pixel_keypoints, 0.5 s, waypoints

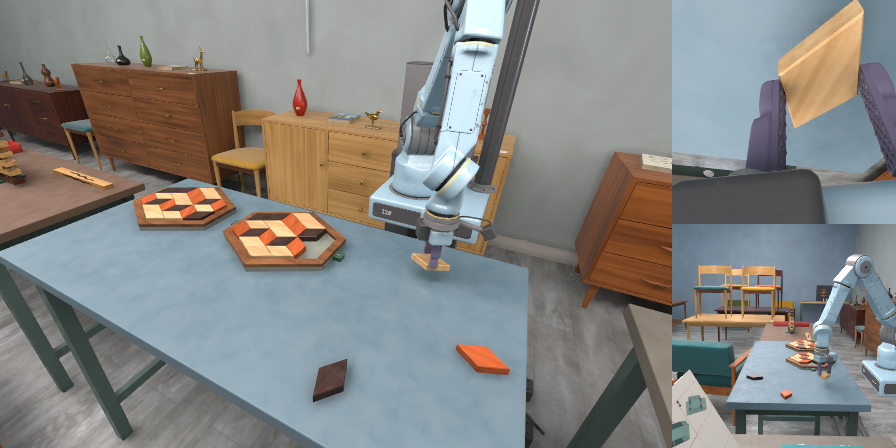R 206 78 697, -2 87 48, 2 -48 87, 41. Base. Camera 469, 2 -87 -49

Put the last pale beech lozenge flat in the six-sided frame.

R508450594508531597507512579 B500500500
